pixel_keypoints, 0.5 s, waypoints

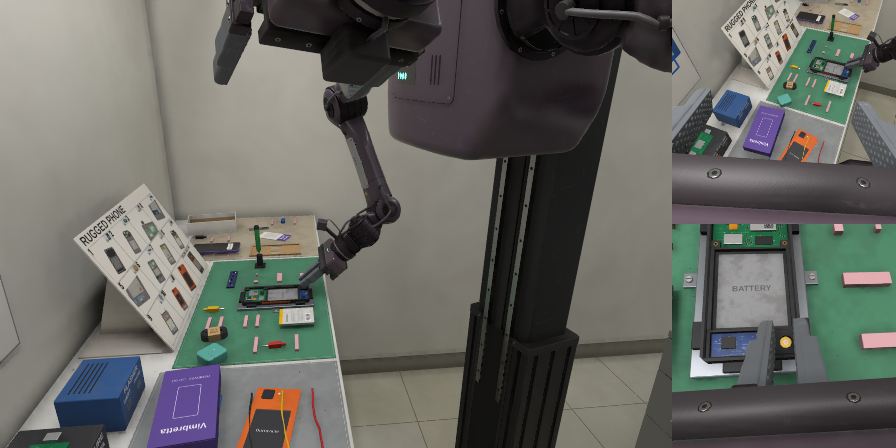R -83 149 1140, -74 63 24, -10 -45 89, 14. L -34 -125 364, -44 16 88, 89 -3 45, 110. Base. Camera 562, 0 -94 -34

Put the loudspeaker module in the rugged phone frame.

R501534497468582497467572497 L531142499 B500500500
